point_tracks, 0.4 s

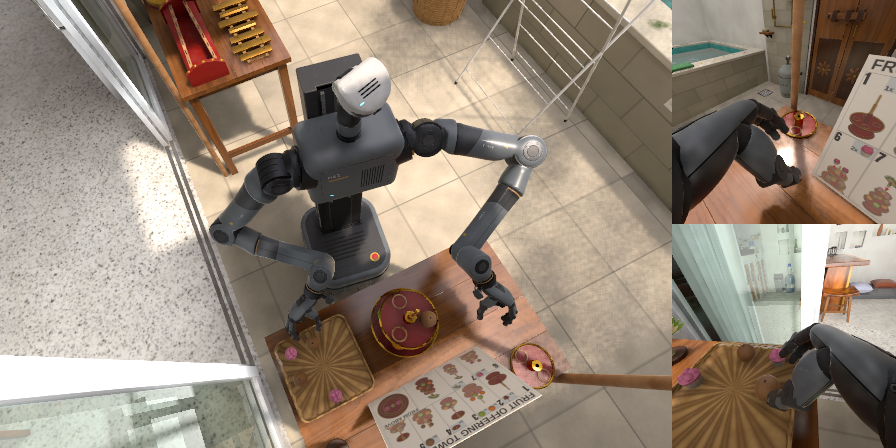R -95 354 1203, 22 85 47, -95 30 -10, 55, tips 16 11 123, 27 82 125, 6 83 124, -13 40 67. L 483 288 1125, -6 83 56, -99 -12 7, 57, tips 17 -10 124, 27 -83 125, 6 -83 125, -13 -40 66. Base. Camera 1335, -3 -37 -93
0: (296.1, 303.1, 1.147)
1: (317.1, 326.6, 1.207)
2: (295.2, 334.3, 1.200)
3: (0.016, 0.011, 0.123)
4: (0.027, 0.082, 0.125)
5: (0.006, 0.083, 0.124)
6: (-0.013, 0.040, 0.067)
10: (504.5, 288.5, 1.058)
11: (479.4, 315.0, 1.128)
12: (504.9, 318.5, 1.123)
13: (0.017, -0.010, 0.124)
14: (0.027, -0.083, 0.125)
15: (0.006, -0.083, 0.125)
16: (-0.013, -0.040, 0.066)
base: (0.000, 0.000, 0.000)

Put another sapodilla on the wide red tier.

0: (296.3, 302.6, 1.151)
1: (317.0, 326.4, 1.210)
2: (295.1, 333.7, 1.203)
4: (0.027, 0.083, 0.125)
10: (507.4, 289.3, 1.065)
11: (483.6, 316.7, 1.133)
12: (509.0, 318.7, 1.129)
13: (0.017, -0.011, 0.124)
15: (0.006, -0.082, 0.125)
16: (-0.013, -0.040, 0.067)
